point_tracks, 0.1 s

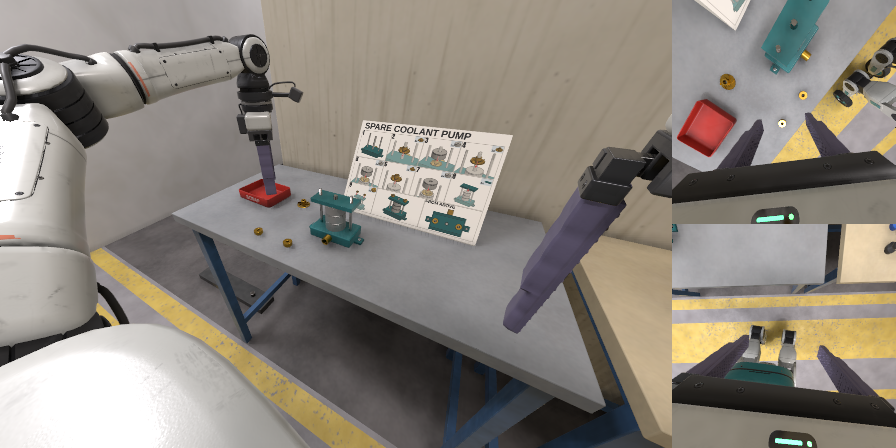R 204 97 148, 0 82 57, 78 36 -52, 128. L -168 -108 574, 0 82 57, 24 56 -80, 78. Base. Camera 407, 0 -82 -57
0: (910.8, 219.2, 0.079)
1: (511.1, 308.1, 0.186)
2: (870.3, 477.0, 0.109)
10: (261.0, 131.7, 0.506)
11: (269.8, 189.4, 0.535)
12: (269.5, 173.7, 0.613)
base: (0.000, 0.000, 0.000)

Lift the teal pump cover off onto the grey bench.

0: (908.8, 218.9, 0.079)
1: (510.8, 307.8, 0.186)
2: (868.8, 476.0, 0.110)
10: (284.7, 130.3, 0.504)
11: (287.7, 188.5, 0.532)
12: (293.7, 172.5, 0.613)
